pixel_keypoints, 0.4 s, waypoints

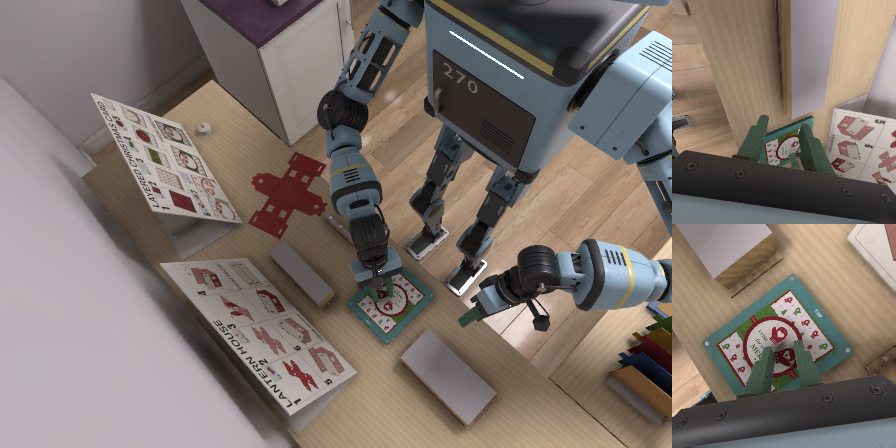R 114 172 1159, 22 74 63, -94 33 -6, 27. L 297 206 1036, -39 58 72, -82 14 -56, 40. Camera 1974, -10 -41 -91

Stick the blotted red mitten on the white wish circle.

R537556509555599509536611509
